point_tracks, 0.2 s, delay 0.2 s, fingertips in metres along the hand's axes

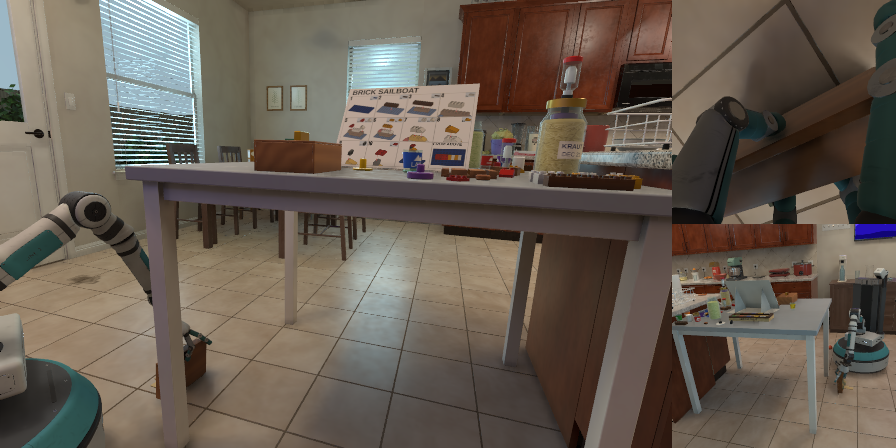R -558 499 1261, 30 95 10, -91 25 34, 11, tips 0 -12 142, 98 -32 141, 9 12 141, -7 12 141, -101 -34 139. Base. Camera 888, 3 -98 -21
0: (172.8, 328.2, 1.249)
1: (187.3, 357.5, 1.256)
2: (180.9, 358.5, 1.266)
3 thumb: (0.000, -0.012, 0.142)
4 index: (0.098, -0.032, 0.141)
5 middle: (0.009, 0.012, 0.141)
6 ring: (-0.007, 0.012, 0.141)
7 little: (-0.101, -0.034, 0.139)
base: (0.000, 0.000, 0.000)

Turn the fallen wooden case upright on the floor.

0: (165.6, 320.7, 1.250)
1: (177.3, 350.6, 1.262)
2: (173.1, 350.9, 1.268)
3 thumb: (0.000, 0.000, 0.135)
4 index: (0.092, -0.030, 0.143)
5 middle: (0.006, 0.005, 0.138)
6 ring: (-0.006, 0.005, 0.139)
7 little: (-0.092, -0.030, 0.144)
